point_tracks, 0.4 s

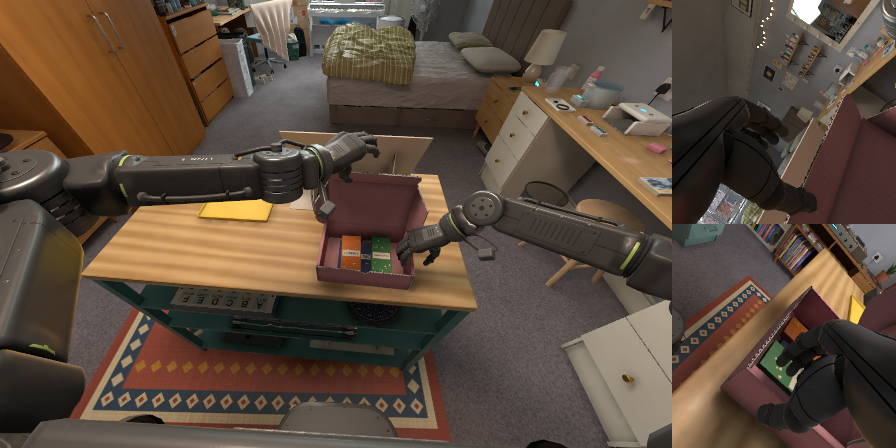R 196 93 600, 0 66 75, -100 -3 2, 40, tips 13 13 105, 18 67 106, 3 66 105, -10 64 102, -24 67 93. L 52 -119 503, 35 7 93, -68 70 20, 61, tips 12 -3 105, 18 -77 106, 3 -77 106, -10 -76 102, -24 -77 91. Base. Camera 1403, 0 -66 -75
0: (428.8, 229.8, 0.509)
1: (426.9, 261.2, 0.599)
2: (402.2, 260.5, 0.600)
3: (0.013, 0.013, 0.105)
4: (0.018, 0.067, 0.106)
5: (0.003, 0.066, 0.105)
6: (-0.010, 0.064, 0.102)
7: (-0.024, 0.067, 0.093)
10: (341.2, 143.3, 0.391)
11: (346.5, 179.7, 0.511)
12: (374.2, 150.4, 0.494)
13: (0.012, -0.003, 0.105)
14: (0.018, -0.077, 0.106)
15: (0.003, -0.077, 0.106)
16: (-0.010, -0.076, 0.102)
17: (-0.024, -0.077, 0.091)
base: (0.000, 0.000, 0.000)

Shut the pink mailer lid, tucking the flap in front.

0: (479.9, 208.6, 0.458)
1: (472.8, 250.6, 0.544)
2: (431.0, 238.2, 0.558)
3: (0.013, -0.004, 0.105)
4: (0.018, 0.082, 0.106)
5: (0.003, 0.082, 0.105)
6: (-0.010, 0.082, 0.102)
7: (-0.023, 0.083, 0.088)
10: (322.7, 121.7, 0.398)
11: (339.5, 174.2, 0.506)
12: (375.0, 142.9, 0.480)
13: (0.012, 0.004, 0.105)
14: (0.018, -0.082, 0.106)
15: (0.003, -0.083, 0.106)
16: (-0.010, -0.082, 0.102)
17: (-0.023, -0.083, 0.089)
base: (0.000, 0.000, 0.001)
